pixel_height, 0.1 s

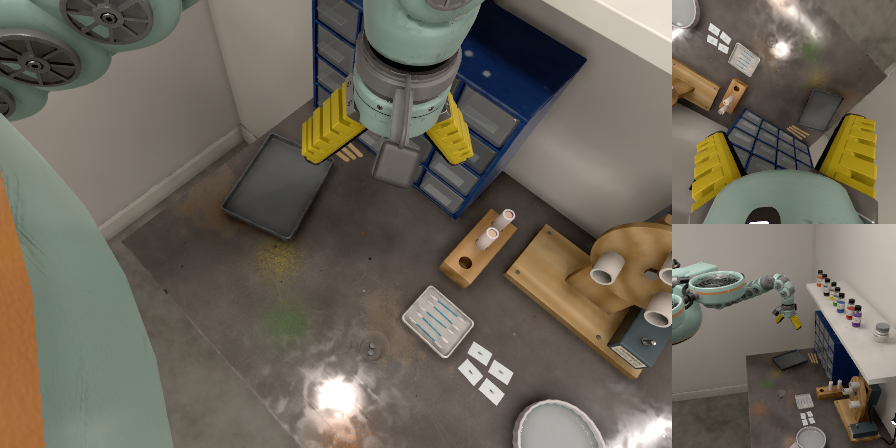R 56 303 214, 0 100 -1, -100 0 -2, 87. Camera 699, 4 91 42, 100 -4 0

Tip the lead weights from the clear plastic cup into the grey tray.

R389161389495499497500
